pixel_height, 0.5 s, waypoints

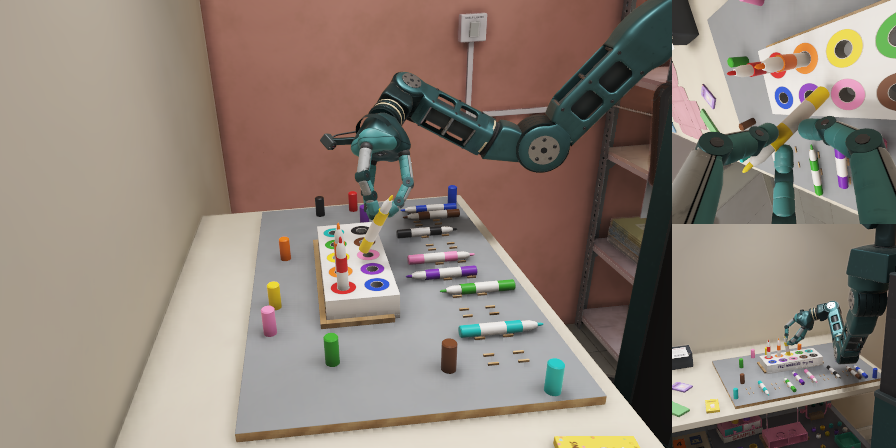R 53 341 810, -8 79 -61, 62 51 60, 19, tips 0 -15 153, 21 12 152, -12 7 153. Camera 498, -2 41 91, 100 6 0

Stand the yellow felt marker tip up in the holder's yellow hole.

R336203152461544464486t500508496i500500500m513493493
